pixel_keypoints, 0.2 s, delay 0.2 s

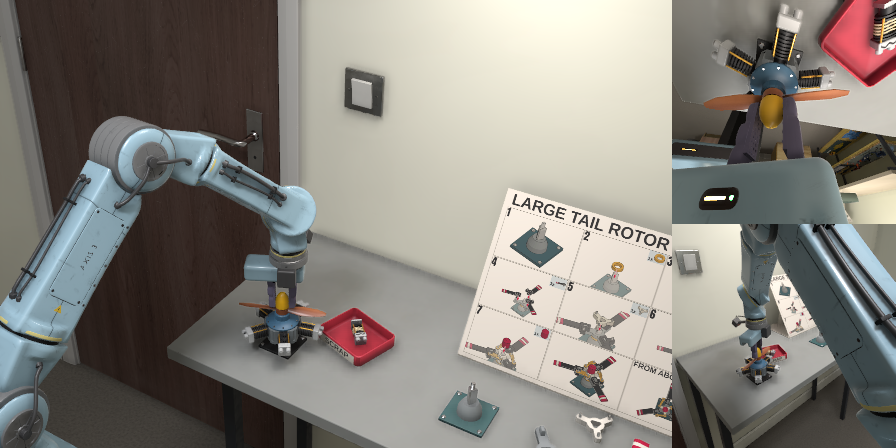R -86 140 1601, -2 84 54, 100 5 -4, 24. Camera 1092, 2 -84 -54

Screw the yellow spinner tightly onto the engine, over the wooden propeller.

R449536495446612499452620492
